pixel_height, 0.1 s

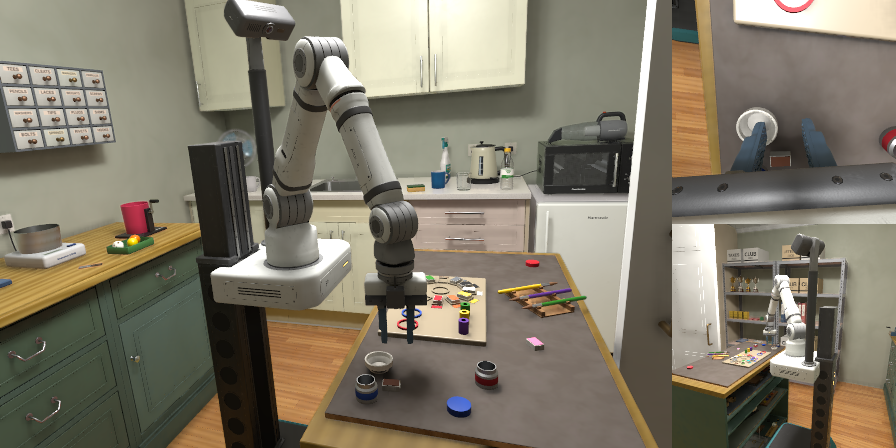R 89 412 746, 0 100 1, 99 0 -14, 37. Base. Camera 486, -2 24 97, 100 7 0

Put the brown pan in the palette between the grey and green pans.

R392352069499505500500
